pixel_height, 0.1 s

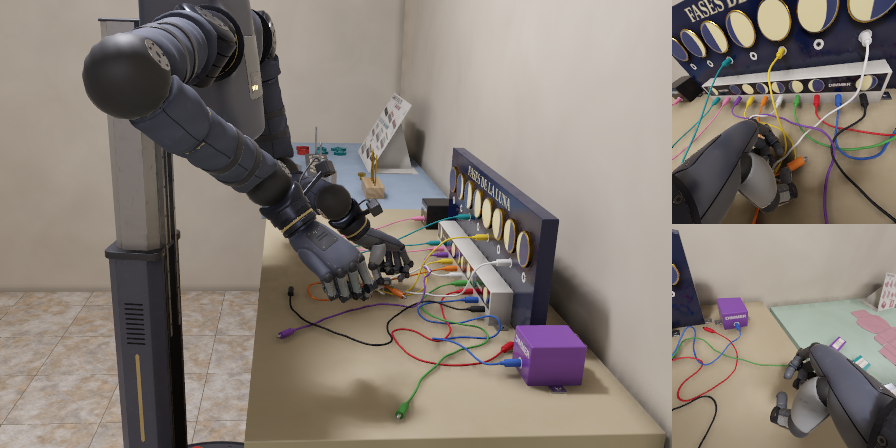R 35 421 978, 24 94 25, 71 0 -70, 10, tips 18 29 106, 18 65 108, 6 43 74, -10 40 66, -21 39 59. L 136 536 1310, 21 94 -27, -79 0 -62, 10, tips 17 -30 106, 18 -65 107, 6 -44 74, -10 -40 66, -21 -39 59. Base. Camera 558, 1 30 96, 100 -2 0

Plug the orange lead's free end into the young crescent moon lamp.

R350296137500500500499t500500500i500500500m500500500r500500499l500500500 L396291011500491500499t500501501i500500501m500500501r500500501l500500500 B500500500
